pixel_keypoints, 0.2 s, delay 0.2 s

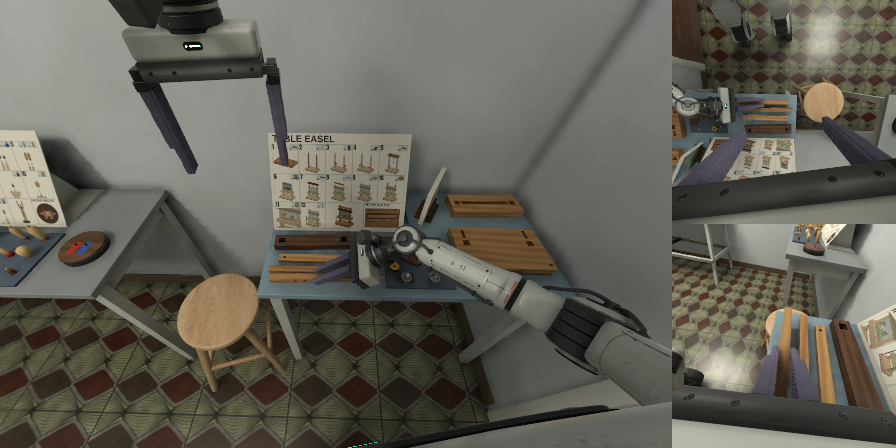R -46 137 669, -79 39 47, 2 -76 65, 17. L -151 -99 390, 0 67 74, -99 11 -10, 128. Base. Head -8 48. Camera 1359, 0 -67 -74

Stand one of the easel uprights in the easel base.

R538526442506564482505554464 L373273501 E501499
